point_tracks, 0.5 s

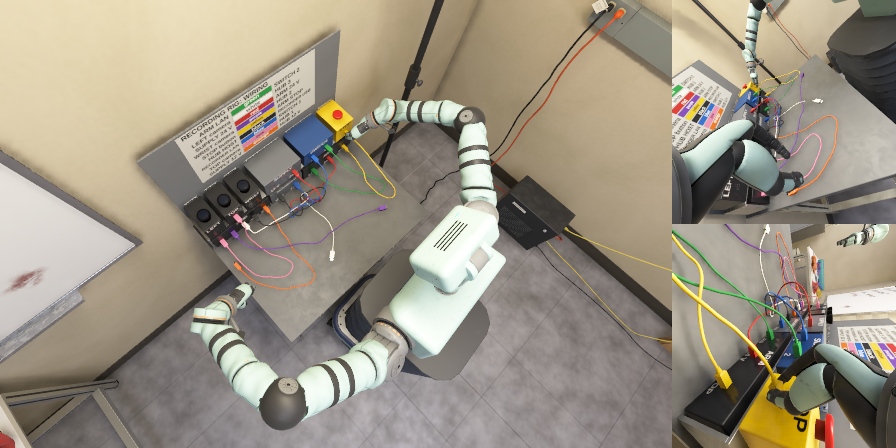R 51 -351 1374, -44 -12 89, -73 63 -28, 1, tips 15 30 104, 14 49 105, 5 38 52. L -261 220 1039, -6 34 94, -45 83 -33, 12, tips 13 -22 104, 13 -57 105, 5 -36 62. Base. Camera 1304, 6 -34 -94
0: (363.6, 129.9, 1.267)
1: (349.9, 131.9, 1.377)
2: (346.0, 134.9, 1.371)
3: (0.015, 0.030, 0.104)
4: (0.014, 0.049, 0.105)
5: (0.005, 0.038, 0.052)
10: (239.0, 290.6, 0.927)
11: (244.0, 302.1, 1.034)
12: (249.8, 292.3, 1.045)
13: (0.013, -0.022, 0.104)
14: (0.013, -0.057, 0.105)
15: (0.005, -0.036, 0.062)
base: (0.000, 0.000, 0.000)

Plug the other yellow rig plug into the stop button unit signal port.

0: (362.4, 129.9, 1.269)
1: (348.7, 131.8, 1.379)
2: (345.0, 134.6, 1.373)
3: (0.014, 0.047, 0.097)
4: (0.017, 0.031, 0.097)
10: (238.5, 289.9, 0.929)
11: (243.6, 301.4, 1.036)
12: (249.4, 291.7, 1.046)
